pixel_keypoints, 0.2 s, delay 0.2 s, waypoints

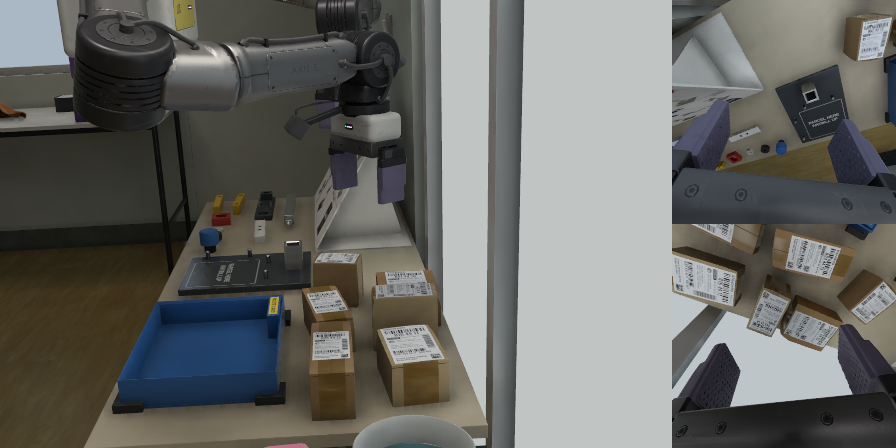R 43 -52 1063, 4 96 29, -57 -22 79, 94. L 16 -189 1359, 6 96 29, -53 27 -80, 94. Base. Camera 496, -5 -96 -29

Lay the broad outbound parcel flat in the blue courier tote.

R540352535577484546512468523 L479240487458352494508339478 B500500500
